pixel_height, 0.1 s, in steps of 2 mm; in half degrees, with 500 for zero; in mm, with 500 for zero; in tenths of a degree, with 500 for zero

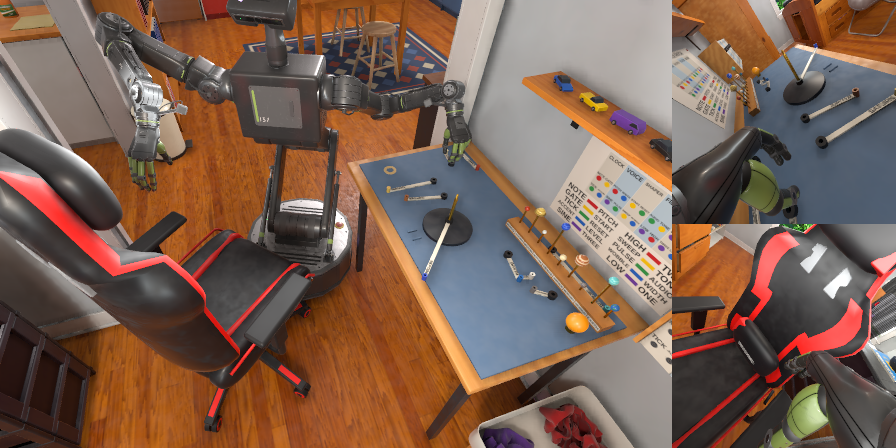R -522 694 833, 0 100 0, -13 0 -99, 96, tips 15 -12 123, 21 106 124, 4 106 125, -13 107 122, -28 104 102. L 410 818 1087, -5 100 -2, -29 1 96, 36, tips 15 -22 124, 24 -72 126, 7 -73 126, -10 -40 66, -21 -39 60. Base. Camera 1604, 0 74 67, 100 1 0

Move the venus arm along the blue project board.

R160173455t500500500 L450151392500481500499t500500500i500500500m500500500r500500500l500500499 B500500500
